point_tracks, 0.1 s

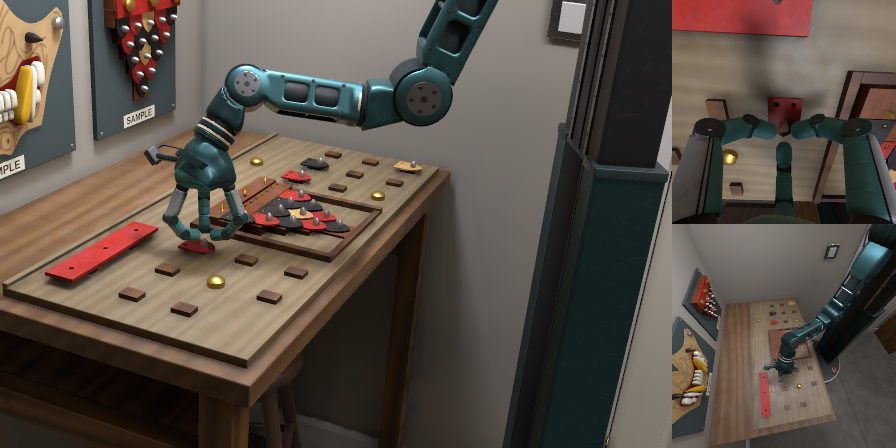R -205 22 1338, -7 92 39, 77 -20 61, 19, tips 0 -18 136, 15 9 137, -15 9 137. Base. Camera 601, 7 -92 -39
0: (204.5, 164.3, 1.291)
1: (193.2, 239.5, 1.326)
2: (214.5, 234.2, 1.350)
3: (0.000, -0.018, 0.136)
4: (0.015, 0.009, 0.137)
5: (-0.015, 0.009, 0.137)
base: (0.000, 0.000, 0.000)

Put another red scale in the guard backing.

0: (203.9, 171.7, 1.296)
1: (192.6, 246.4, 1.331)
2: (213.7, 241.1, 1.354)
4: (0.016, 0.008, 0.137)
5: (-0.016, 0.008, 0.137)
base: (0.000, 0.000, 0.001)
